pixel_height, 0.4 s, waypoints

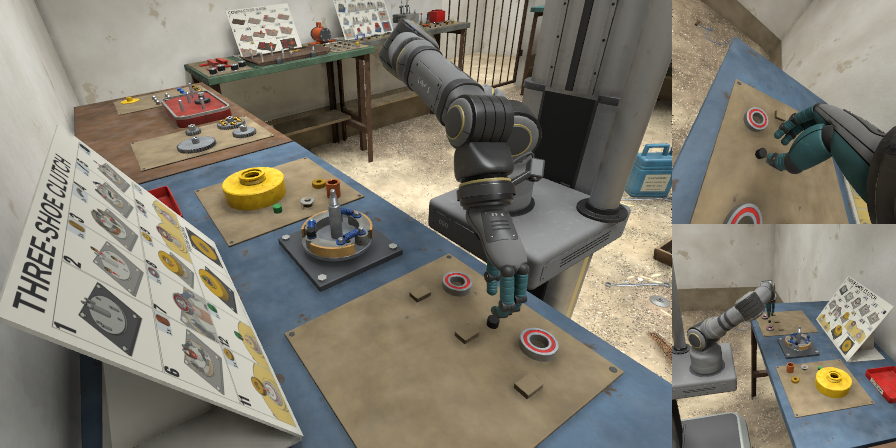R 173 355 360, 0 100 0, 1 0 -100, 22, tips 12 22 104, 20 57 106, 5 57 105. Base. Camera 405, -4 54 84, 100 8 0

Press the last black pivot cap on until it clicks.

R492316014500500500500t500500500i500500500m500500500 B500500500
